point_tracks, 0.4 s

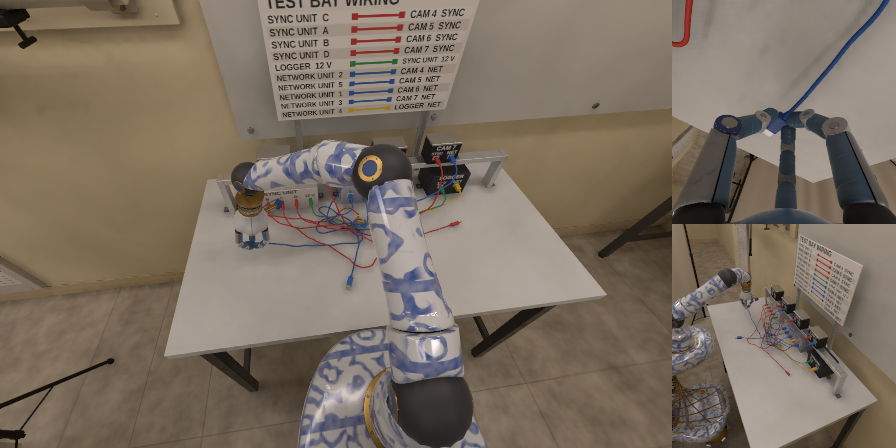R -246 56 813, -19 63 75, 25 77 -59, 9, tips 0 -16 146, 9 7 144, -5 9 144. Base. Head -8 50. Camera 1524, 0 -64 -77
0: (249.9, 215.4, 0.723)
1: (251.3, 238.1, 0.821)
2: (252.0, 246.1, 0.804)
3: (0.000, -0.016, 0.146)
4: (0.009, 0.007, 0.144)
5: (-0.005, 0.009, 0.144)
base: (0.000, 0.000, 0.000)
head: (-0.140, 0.872)

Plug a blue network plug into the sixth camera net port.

0: (267.3, 217.3, 0.670)
1: (272.5, 241.0, 0.772)
2: (270.4, 248.8, 0.755)
3: (0.000, 0.006, 0.134)
4: (-0.010, -0.006, 0.130)
5: (0.013, -0.008, 0.128)
